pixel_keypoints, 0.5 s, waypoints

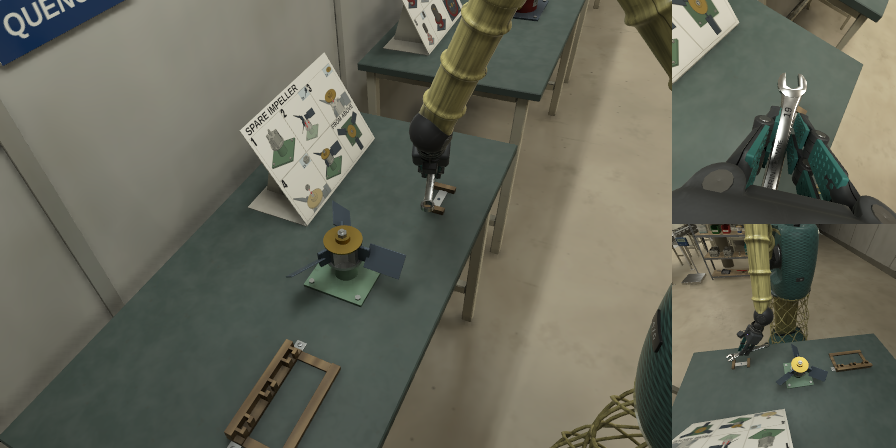R 233 -140 1267, 19 20 96, 97 9 -21, 20. Camera 949, -8 -71 -69

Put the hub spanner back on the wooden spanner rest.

R598407589601428577608430578
